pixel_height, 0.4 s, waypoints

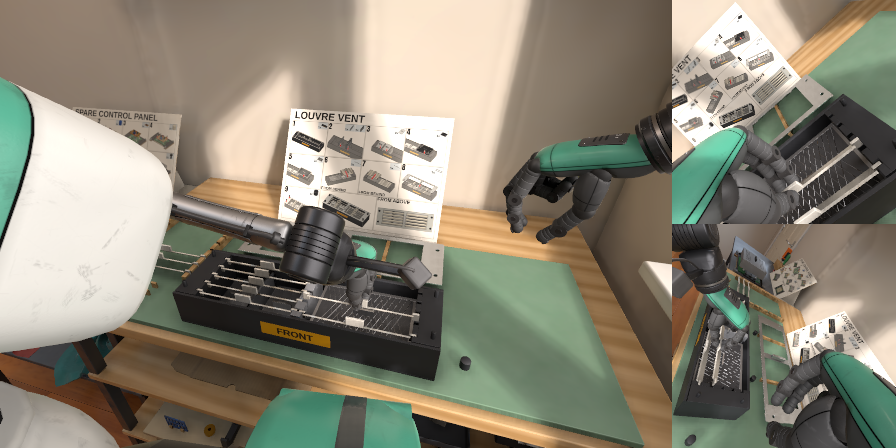R 241 237 372, -13 98 13, -74 -19 64, 15, tips 15 32 124, 23 61 125, 6 62 125, -10 41 66, -21 39 60. L 29 386 404, 2 99 11, -35 11 -93, 0, tips 15 -40 124, 23 -55 125, 6 -53 126, -10 -43 56, -22 -42 51. Base. Camera 499, -1 52 85, 100 1 0

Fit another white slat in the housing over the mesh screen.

R532226262500500500501t500500500m500500500l499500499 L357299112500500500501t500485495i499506498m499508496r500500500l500500500 B500500500
